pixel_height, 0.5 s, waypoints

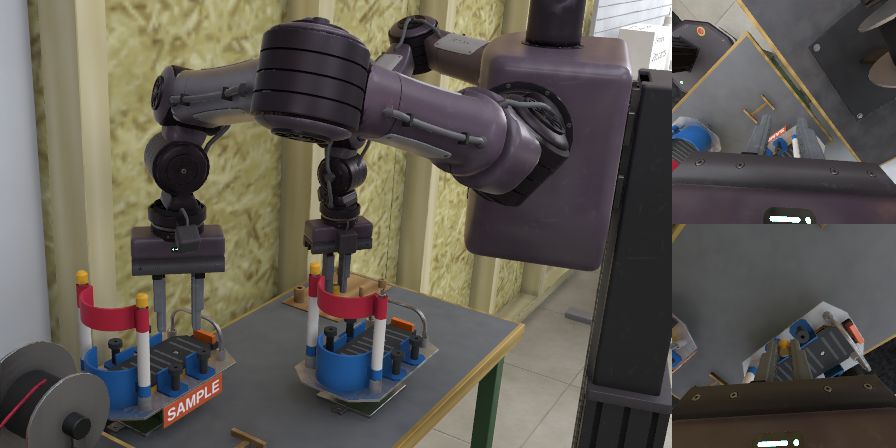R 31 599 1331, 0 100 0, 92 1 39, 16. L -173 483 944, 0 100 1, -98 0 -22, 32. Base. Camera 760, 2 34 94, 100 -5 0

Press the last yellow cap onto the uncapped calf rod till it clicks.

R363270240500457500485 L178319277 B500500500
